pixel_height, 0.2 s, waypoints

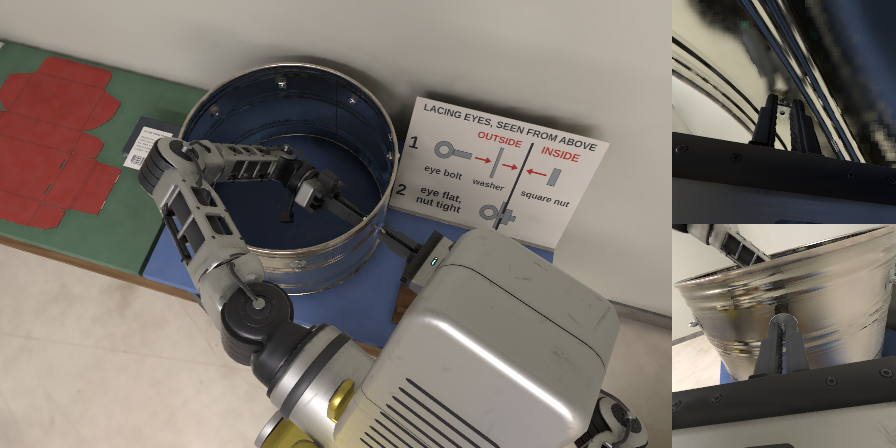R 103 912 387, -80 -1 61, 61 0 80, 6. L 53 916 420, 79 0 -61, 44 70 56, 15. Base. Camera 1117, 1 91 41, 100 -1 0

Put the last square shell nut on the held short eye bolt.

R382231205500500500494 L358219201500500500485 B500500500
